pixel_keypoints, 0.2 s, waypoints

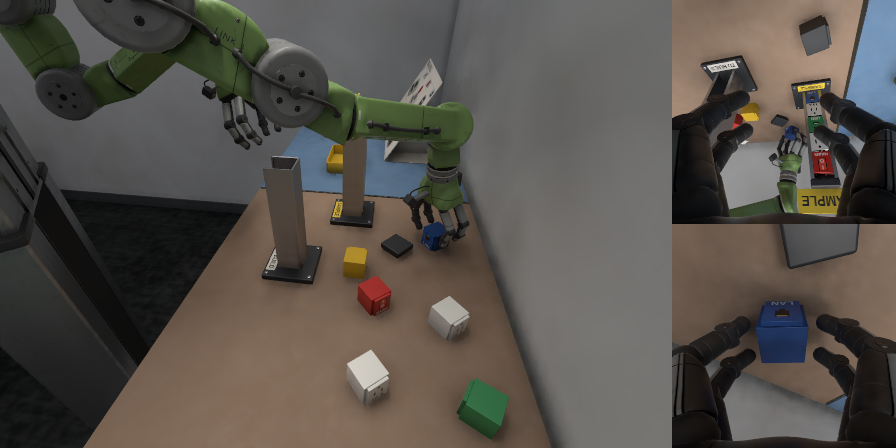R 234 14 734, 14 75 65, -49 -52 70, 61, tips 18 -39 147, 18 38 147, -18 38 147, -18 -38 147. L -168 -202 713, 39 82 42, 37 -56 75, 64, tips 18 40 147, 18 -40 147, -18 -40 147, -18 40 147. Base. Camera 492, -1 -80 -60

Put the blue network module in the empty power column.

R603445502609519512590498492t500510500i500490500m500490500r500510500 L397285500436355504414376497t500501500i500500500m500500500r500500500 B500500500
